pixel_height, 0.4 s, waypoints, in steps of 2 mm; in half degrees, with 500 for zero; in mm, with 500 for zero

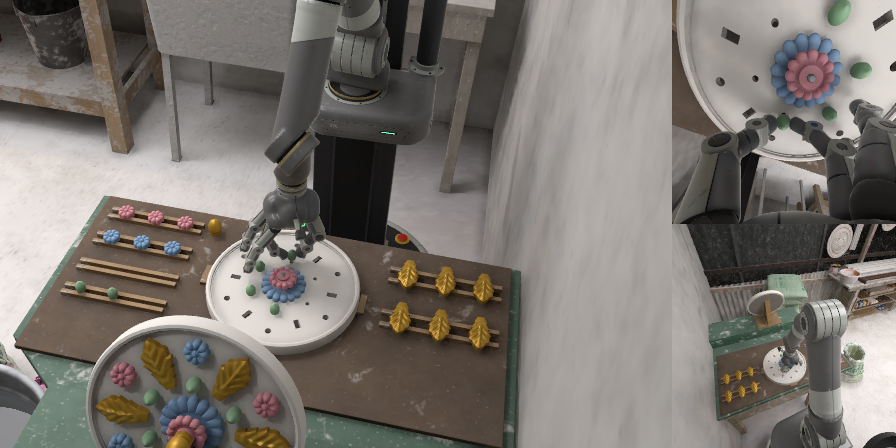R -45 1123 1046, 0 100 0, -98 0 -18, 14, tips 0 -21 176, 30 94 176, 0 17 178, -30 95 176. Camera 1959, 3 70 71, 100 -4 0

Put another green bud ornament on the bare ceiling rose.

R291252413500500500486t500510497i500500500m500487494r500500500
